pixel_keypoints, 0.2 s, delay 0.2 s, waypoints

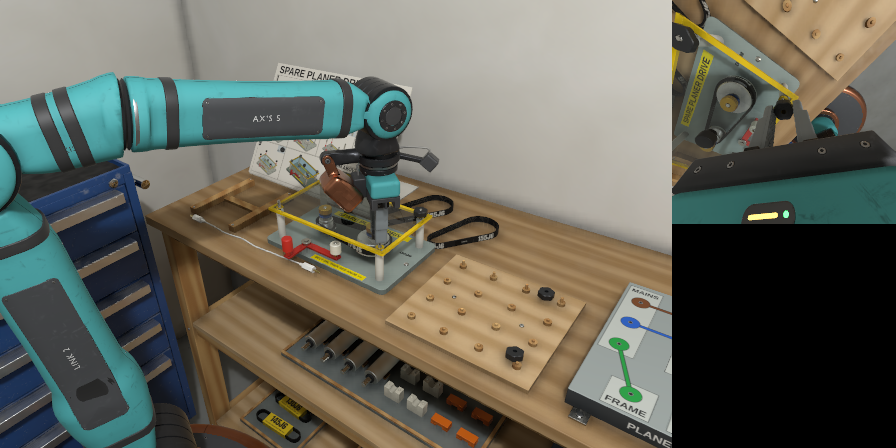R 75 12 937, 5 86 51, 15 50 -85, 25. Camera 612, -5 -86 -51

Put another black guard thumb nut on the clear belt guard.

R540419502540506491542515513
